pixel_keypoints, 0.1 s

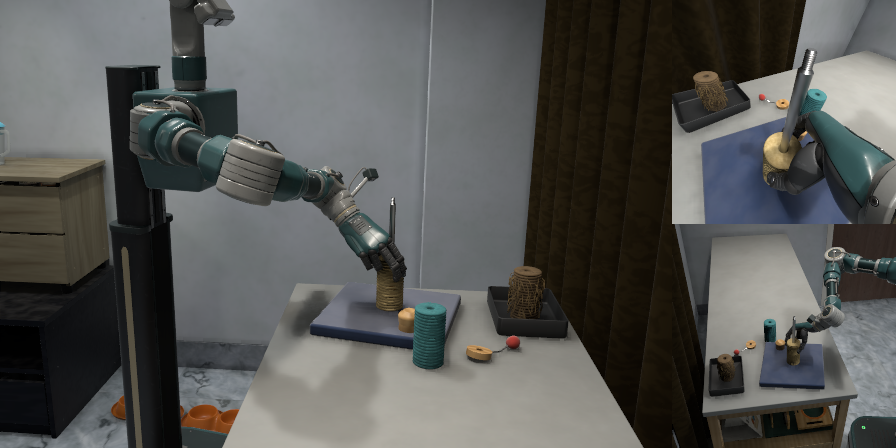R 116 96 1420, 41 81 42, 46 22 -86, 49, tips 16 12 124, 23 76 126, 6 77 126, -10 43 56, -22 42 51. Base. Camera 574, 1 -97 -26

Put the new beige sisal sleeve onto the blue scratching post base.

R531498501546562496560572505t500506499i500497499m500496499r500500500l500500500 B500500500
